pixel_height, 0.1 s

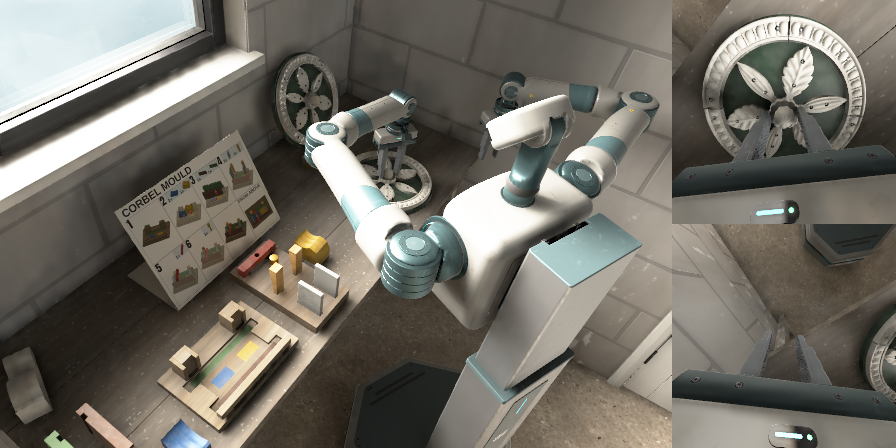R 590 1029 1387, 0 100 0, -97 0 -26, 41. L 247 1061 1305, 0 100 0, -93 0 -38, 48. Base. Camera 1116, 5 71 70, 100 -7 0

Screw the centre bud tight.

R488153087 L388171056500430500500 B500500500
